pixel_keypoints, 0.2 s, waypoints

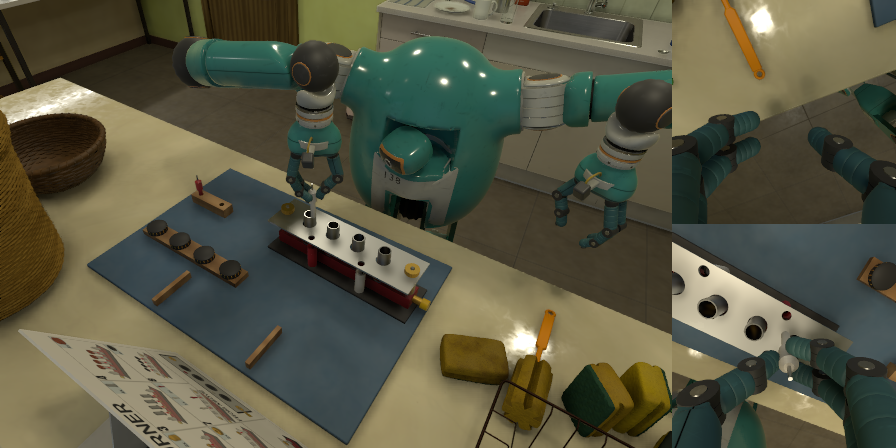R -40 -60 779, -4 73 68, -100 -6 1, 4, tips 0 -11 145, 12 9 146, -12 11 146. L 425 8 741, -2 73 68, -53 -59 61, 37, tips 0 28 146, 12 -27 147, -12 -26 146. Base. Camera 683, 2 -74 -67

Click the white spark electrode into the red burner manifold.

R495381480498464484488467478t500513494i500489495m500489495 L769422500725492497751518502t500500500i500500499m500500500 B500500500
